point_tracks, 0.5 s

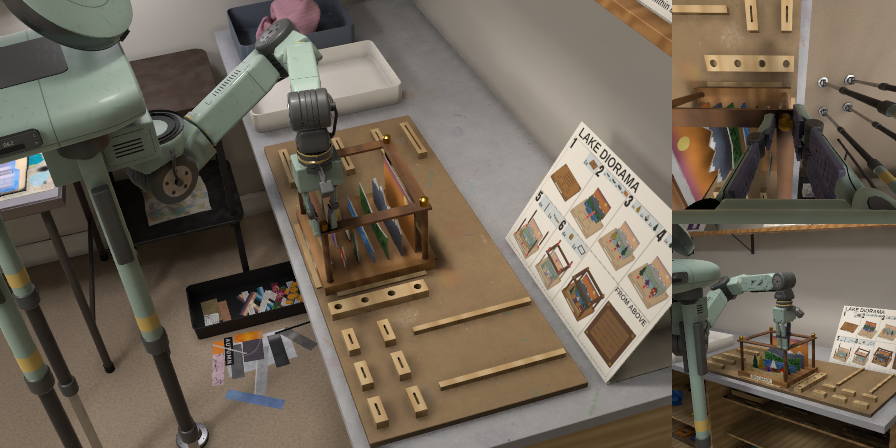R -24 -6 1487, 9 77 63, -96 23 -15, 22. Base. Camera 1126, -9 -77 -63
0: (316.0, 168.5, 1.410)
1: (333.1, 217.1, 1.490)
2: (311.7, 222.2, 1.483)
base: (0.000, 0.000, 0.000)

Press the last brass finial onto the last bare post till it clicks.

0: (314.5, 161.2, 1.400)
1: (333.3, 210.3, 1.479)
2: (309.0, 216.1, 1.472)
